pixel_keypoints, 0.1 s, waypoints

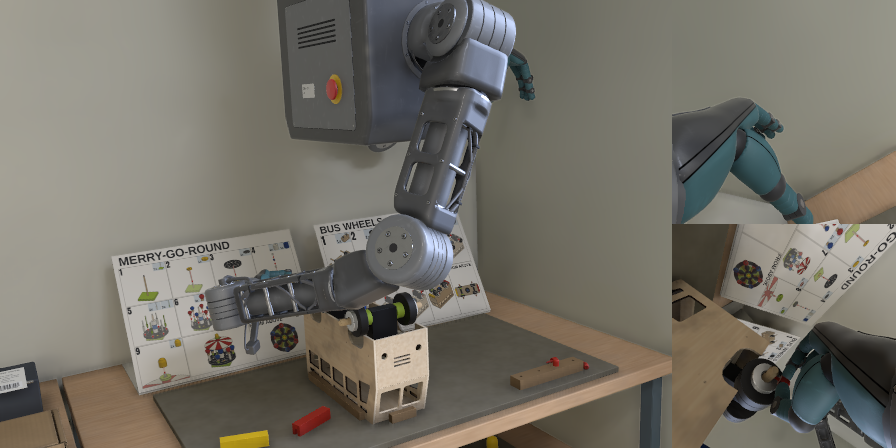R -54 124 1345, 89 -11 44, -45 -8 89, 1, tips 19 35 106, 18 56 109, 7 45 63, -10 43 56. L 407 -298 1597, 6 98 19, -89 14 -44, 96, tips 15 12 123, 21 -106 124, 4 -106 125, -13 -107 122. Base. Camera 589, -6 -98 -19

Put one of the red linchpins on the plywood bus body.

R414607500475594498469591502t501495500i500506499m500500501r500500501 L672229500 B500500500
